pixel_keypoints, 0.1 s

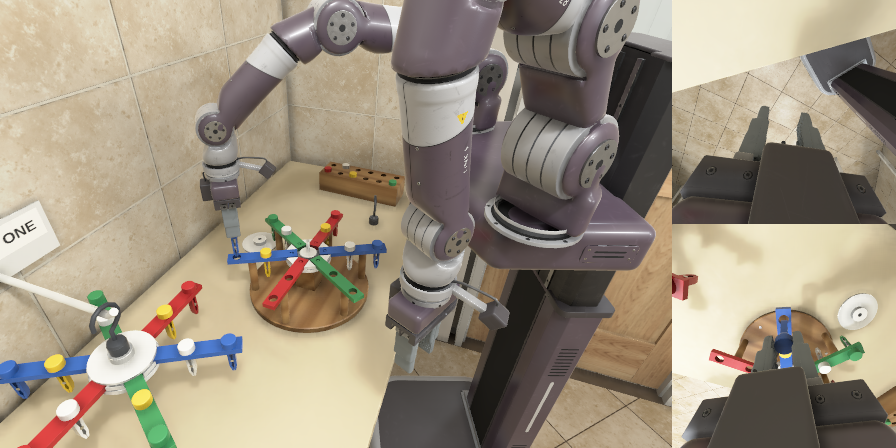R -219 7 833, 0 83 56, -26 -54 80, 23. L 115 187 579, 0 82 57, 72 -39 57, 38. Base. Camera 1465, 1 -83 -56

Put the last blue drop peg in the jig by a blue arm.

R389448521399524531398516508 L588600500589671500565705500 B500500500
